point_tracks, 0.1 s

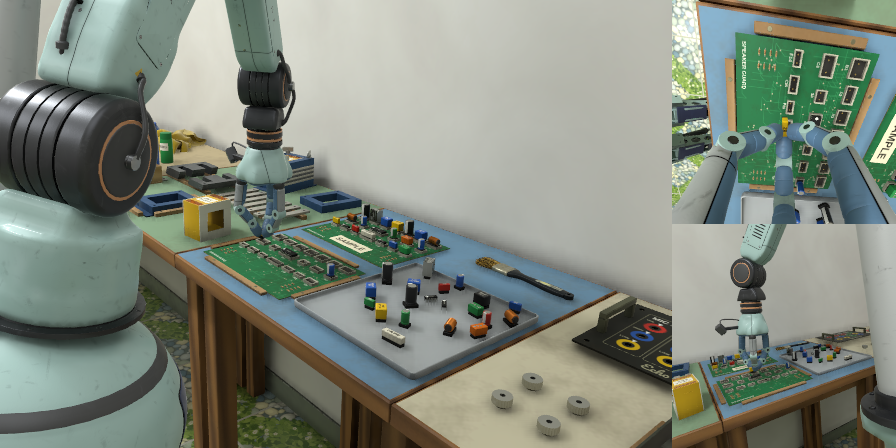R -128 8 1067, -5 93 36, 96 -5 28, 3, tips 0 -9 146, 9 6 147, -6 4 146. Base. Camera 411, 3 -95 -31
0: (263.4, 161.5, 1.024)
1: (256.4, 227.7, 1.063)
2: (269.0, 226.9, 1.070)
3: (0.000, -0.009, 0.146)
4: (0.009, 0.006, 0.147)
5: (-0.006, 0.004, 0.146)
base: (0.000, 0.000, 0.000)

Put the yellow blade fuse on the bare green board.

0: (251.6, 160.6, 1.064)
1: (245.8, 224.0, 1.106)
2: (256.8, 223.6, 1.110)
3: (0.000, -0.006, 0.145)
4: (0.005, 0.003, 0.144)
5: (-0.004, 0.002, 0.145)
